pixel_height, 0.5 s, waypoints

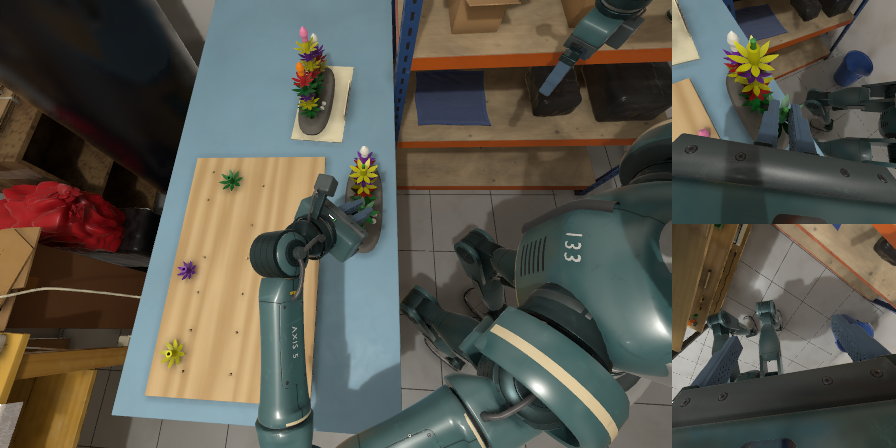R 404 481 472, 0 100 0, 74 0 68, 110. L 3 516 210, 53 64 55, 72 0 -69, 13. Base. Camera 681, -8 94 33, 100 9 0

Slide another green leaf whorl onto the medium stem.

R566069200500500500500 L360224082500500500487
